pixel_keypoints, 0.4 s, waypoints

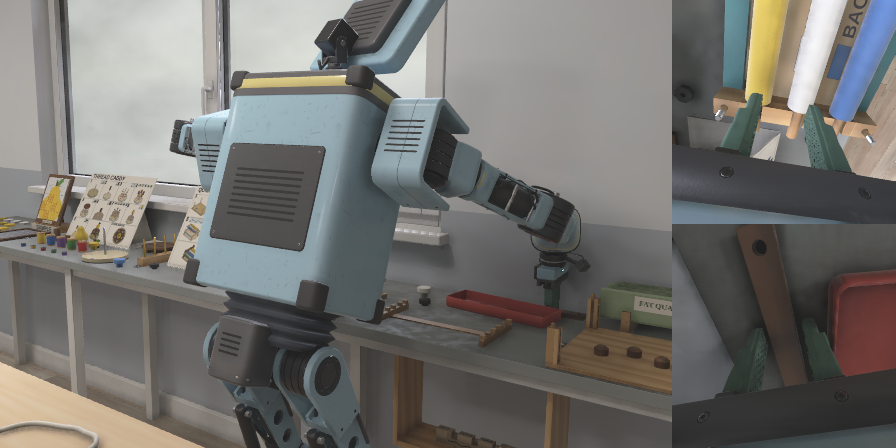R 568 222 1777, 4 98 21, -59 19 -79, 34. L -111 28 1971, 0 99 16, -61 12 -78, 40. Base. Camera 1274, 1 -99 -16

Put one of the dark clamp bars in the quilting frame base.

R714559500715623493712626508 L461452500 B500500500
